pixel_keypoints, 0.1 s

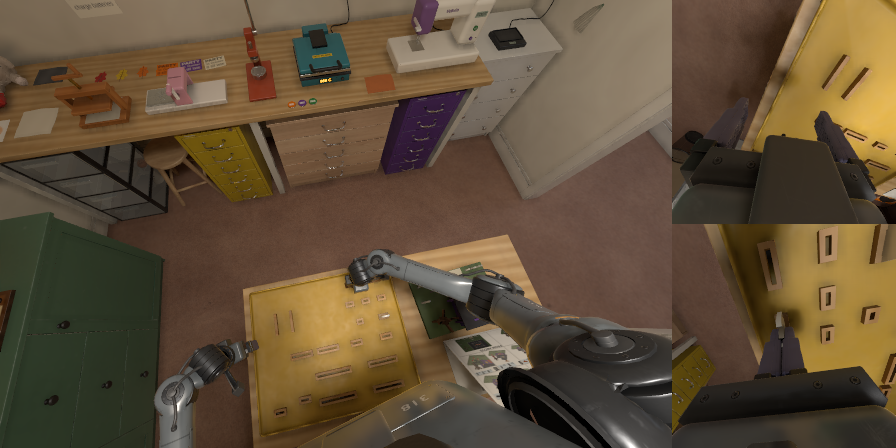R 78 225 959, 0 36 93, 20 91 -35, 6. L -308 415 796, 0 36 93, 89 -42 16, 93. Base. Head -23 69. Camera 1050, 0 -36 -93

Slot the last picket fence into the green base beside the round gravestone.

R535574484530580484531586488 L388699500 B500500500
